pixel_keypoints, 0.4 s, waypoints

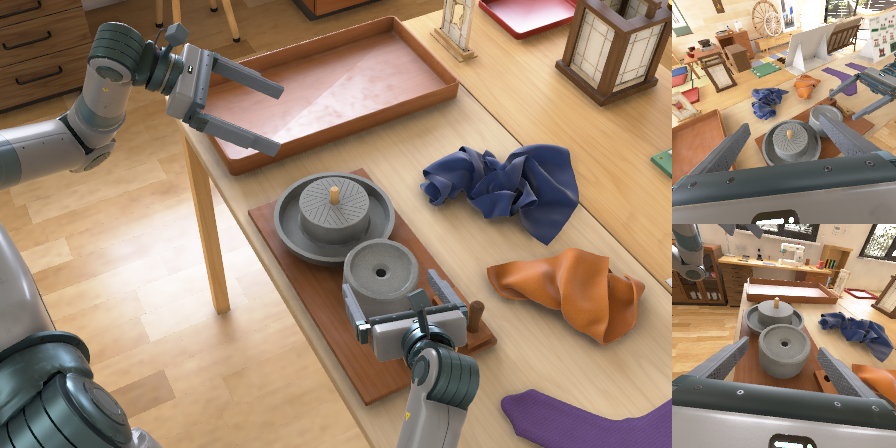R 86 98 1242, -21 -38 90, 97 -16 16, 128. L -102 -170 1273, 87 33 37, 0 75 -67, 128. Camera 1115, 0 -66 -75

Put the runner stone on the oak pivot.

R573698531507634525599616522 L445398469489519493497414490
